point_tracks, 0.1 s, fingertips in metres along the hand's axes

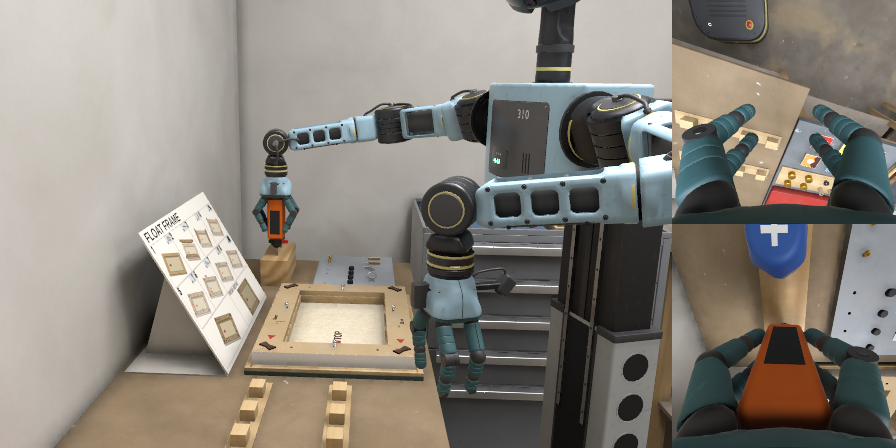R -158 4 1650, -2 98 22, 100 3 -5, 39, tips 19 -26 130, 19 29 130, -19 26 131, -19 -28 130. L 143 192 816, -1 97 22, 24 22 -95, 59, tips 18 38 131, 19 -38 131, -19 -38 131, -19 38 131. Base. Camera 503, 1 -98 -22
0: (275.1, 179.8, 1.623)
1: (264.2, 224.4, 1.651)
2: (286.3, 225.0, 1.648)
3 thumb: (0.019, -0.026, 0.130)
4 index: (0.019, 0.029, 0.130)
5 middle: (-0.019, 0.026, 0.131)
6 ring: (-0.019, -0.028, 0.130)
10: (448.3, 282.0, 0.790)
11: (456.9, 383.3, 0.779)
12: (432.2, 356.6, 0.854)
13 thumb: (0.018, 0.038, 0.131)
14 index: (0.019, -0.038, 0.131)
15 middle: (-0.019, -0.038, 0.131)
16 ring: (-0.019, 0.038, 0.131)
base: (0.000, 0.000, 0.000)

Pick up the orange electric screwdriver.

0: (275.3, 178.8, 1.623)
1: (267.2, 223.5, 1.650)
2: (283.5, 224.0, 1.648)
3 thumb: (0.019, -0.017, 0.128)
4 index: (0.019, 0.023, 0.129)
5 middle: (-0.019, 0.009, 0.126)
6 ring: (-0.019, -0.023, 0.129)
10: (448.4, 282.1, 0.789)
11: (457.0, 383.4, 0.779)
12: (432.3, 356.6, 0.854)
